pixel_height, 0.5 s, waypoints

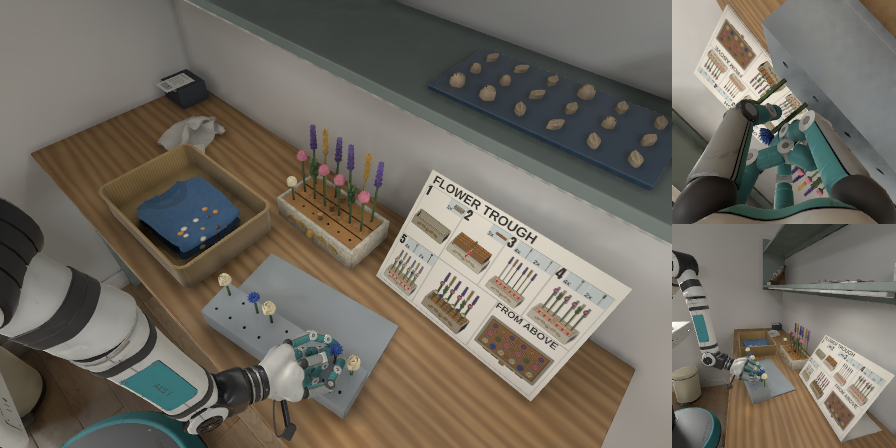R 9 748 310, 82 36 46, -49 0 87, 19, tips 0 -18 147, -11 3 116, 10 13 147, -10 14 147, 21 7 90. Base. Camera 847, 1 76 65, 100 -2 0

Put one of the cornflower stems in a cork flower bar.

R332355099500500500486t500513496i498501497m497496500r502497500l499500503 B500500500
